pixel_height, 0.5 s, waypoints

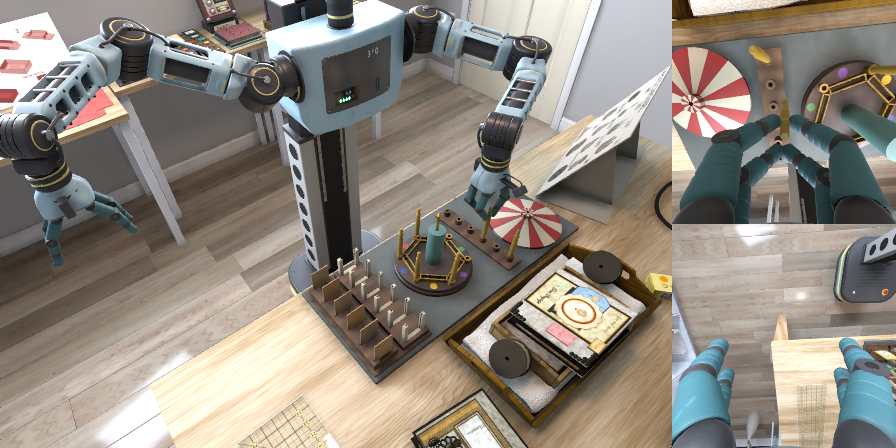R -488 544 538, 0 100 0, 84 0 55, 112, tips 19 -66 131, 19 66 131, -19 66 131, -19 -66 131. L 304 729 748, 1 100 0, -87 0 -50, 7, tips 19 12 131, 19 -11 131, -19 -7 131, -19 5 131. Base. Camera 870, -5 71 70, 100 7 0

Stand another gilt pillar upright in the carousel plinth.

R092236326500500500500 L447205135500500500493t500494498i500510496m500507497r500492496 B500500500
